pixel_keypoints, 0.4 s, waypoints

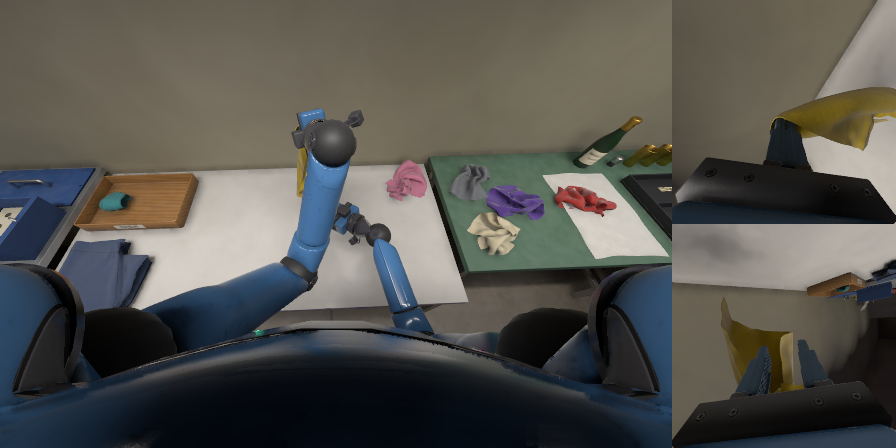R -43 -60 781, -76 -43 49, -63 68 -38, 39. L -76 -234 562, -32 -45 84, 18 83 52, 2. Base. Head 0 60. Camera 861, 0 -50 -87

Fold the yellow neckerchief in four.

R512493506489465503480478508 L481369500470364496469356503 B500500500
